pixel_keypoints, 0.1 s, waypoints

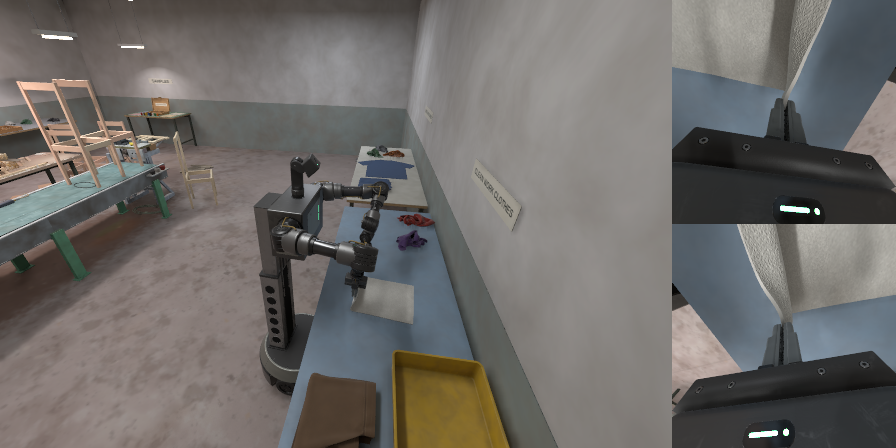R 97 372 1484, -7 86 51, 97 18 -18, 3. L 164 245 1704, -6 86 51, -97 -18 18, 3. Base. Camera 1180, 2 -86 -50

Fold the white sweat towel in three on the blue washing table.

R526578494522604494523605496 L533536495530559495532560496 B500500500
